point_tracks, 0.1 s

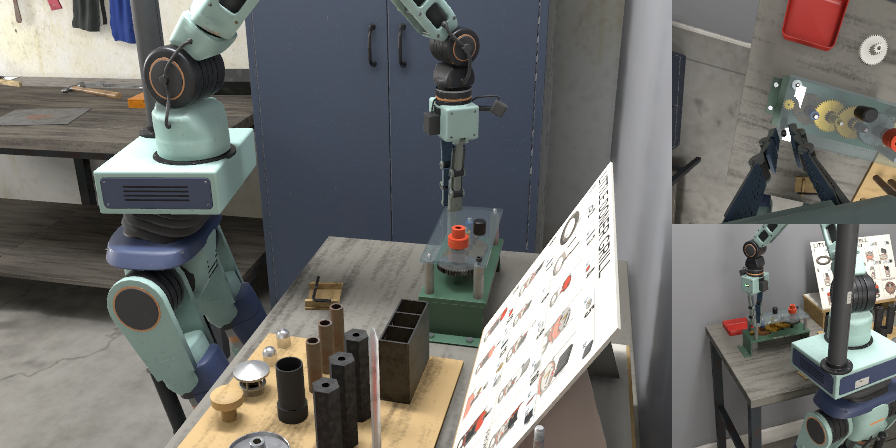R 215 -49 1430, 4 92 39, 22 37 -90, 20. Base. Camera 672, -5 -92 -38
0: (452.0, 134.1, 1.383)
1: (447.2, 192.9, 1.448)
2: (454.9, 200.2, 1.412)
base: (0.000, 0.000, 0.000)

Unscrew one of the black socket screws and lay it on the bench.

0: (451.9, 134.0, 1.384)
1: (451.9, 192.7, 1.448)
2: (449.7, 200.3, 1.412)
